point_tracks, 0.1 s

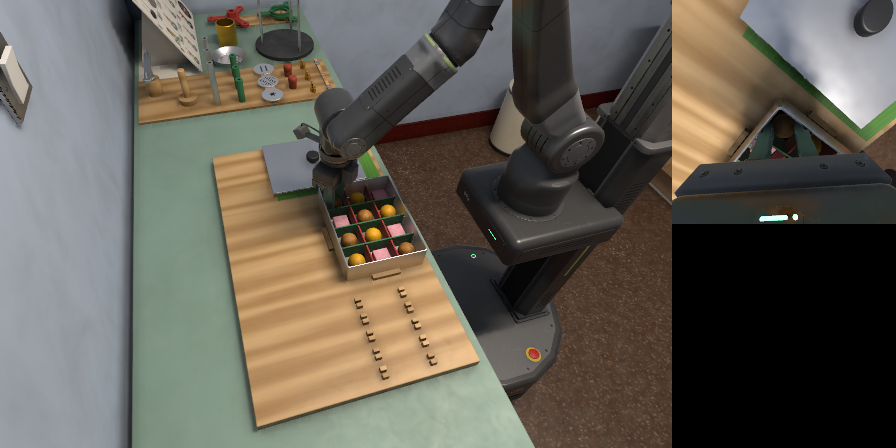R -4 -56 945, -3 64 77, 50 -66 56, 29. Base. Camera 749, 3 -64 -77
0: (335.0, 156.7, 0.853)
1: (327.6, 204.6, 0.932)
2: (338.7, 190.7, 0.959)
base: (0.000, 0.000, 0.000)

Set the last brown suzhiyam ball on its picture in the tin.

0: (335.1, 156.9, 0.854)
1: (327.2, 205.3, 0.931)
2: (339.0, 190.5, 0.961)
